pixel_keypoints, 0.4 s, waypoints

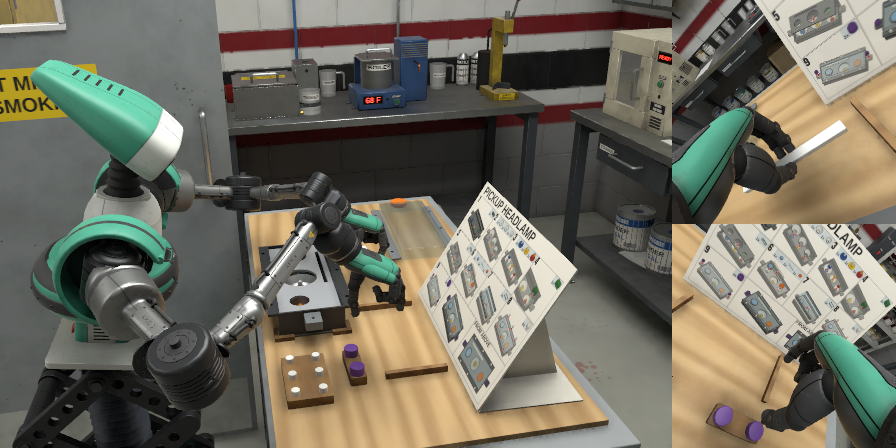R 78 154 1215, 4 91 41, 99 -11 13, 46, tips 15 5 125, 15 89 126, 6 44 75, -10 40 66, -21 39 60. L 85 84 1552, 13 90 41, -97 20 -13, 9, tips 15 -34 124, 23 -58 125, 7 -58 125, -10 -40 60, -21 -39 54. Base. Camera 773, -3 -92 -40

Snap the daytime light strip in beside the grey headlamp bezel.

R538535500521626500559618500t500500500i500500500m500500500r500500500l500500499 L490463485492534486500531485t502483494i499509497m499509496r500499497l500499498 B499500500
